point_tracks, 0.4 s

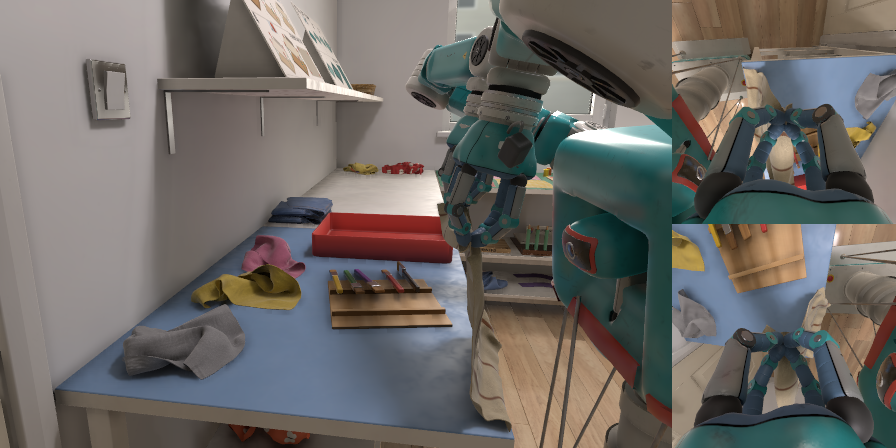R 187 -36 716, -21 94 27, 55 34 -76, 4, tips 0 -10 120, 8 0 119, 0 7 119, -6 0 118. L 149 15 518, -20 94 27, -80 0 -59, 4, tips 0 10 119, 7 0 118, 0 -8 119, -8 0 119. Base. Camera 371, 0 -97 -24
0: (480.7, 121.6, 0.684)
1: (451.6, 197.4, 0.725)
2: (463.3, 202.2, 0.707)
3: (0.000, -0.010, 0.120)
4: (0.008, 0.000, 0.119)
5: (0.000, 0.007, 0.119)
6: (-0.006, 0.000, 0.118)
10: (502.1, 129.0, 0.486)
11: (462.9, 237.1, 0.511)
12: (476.6, 236.8, 0.525)
13: (0.000, 0.010, 0.119)
14: (0.007, 0.000, 0.118)
15: (0.000, -0.008, 0.119)
16: (-0.008, 0.000, 0.119)
base: (0.000, 0.000, 0.000)

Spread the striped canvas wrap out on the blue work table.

0: (428.0, 155.7, 0.709)
1: (404.7, 227.9, 0.748)
2: (413.2, 232.2, 0.733)
3: (0.000, 0.005, 0.110)
4: (-0.013, 0.000, 0.104)
5: (0.000, -0.015, 0.103)
6: (0.014, 0.000, 0.103)
10: (428.2, 176.0, 0.510)
11: (397.5, 277.5, 0.536)
12: (410.0, 276.2, 0.548)
13: (0.000, -0.004, 0.110)
14: (-0.012, 0.000, 0.105)
15: (0.000, 0.013, 0.104)
16: (0.012, 0.000, 0.104)
